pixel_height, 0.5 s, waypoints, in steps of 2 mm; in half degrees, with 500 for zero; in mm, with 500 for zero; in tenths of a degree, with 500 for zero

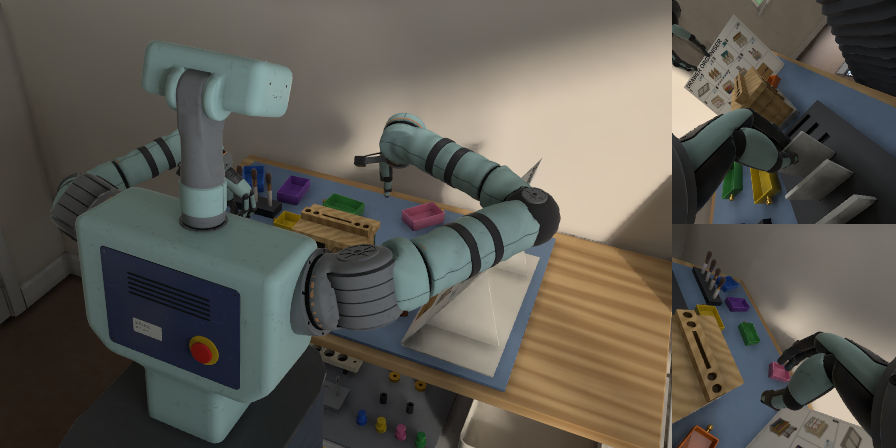R 118 758 1221, 0 100 9, -1 -9 100, 40, tips 13 13 105, 18 66 106, 3 66 105. L -204 904 1308, 0 100 0, -91 0 41, 0, tips 13 -33 104, 17 -45 105, 3 -45 105. Base. Camera 1799, 1 58 82, 100 -2 0

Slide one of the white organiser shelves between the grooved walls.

R385183520500500500501t500500500i500500500m500500500 L238202464500500500501t501489496i500508497m500504498 B500500500
